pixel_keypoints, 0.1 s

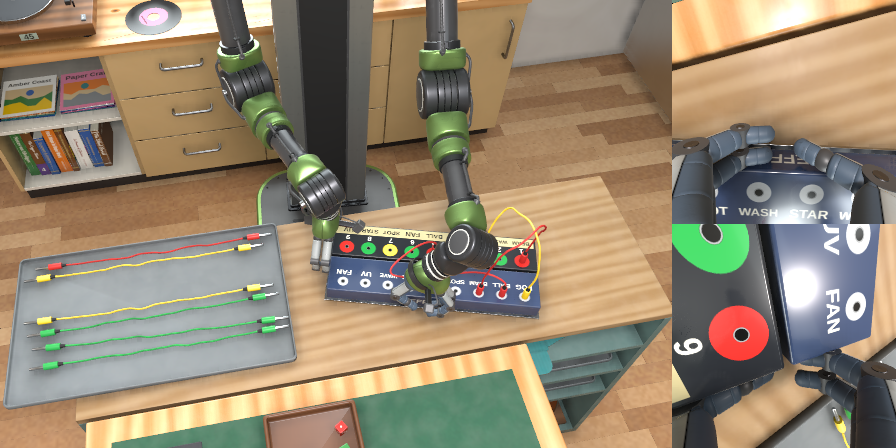R -26 87 1487, -4 83 55, -17 54 -83, 20, tips 0 -18 129, 12 21 132, -12 17 131. L 181 182 1408, 0 66 75, -99 -11 9, 19, tips 0 18 130, 12 -17 130, -12 -18 130. Base. Camera 1269, 0 -59 -81

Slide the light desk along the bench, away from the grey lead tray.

R495488500494551496493560504t500500500i500487495m500500500 L592574504575622504596626504t500500500i500500500m500493502 B500500500
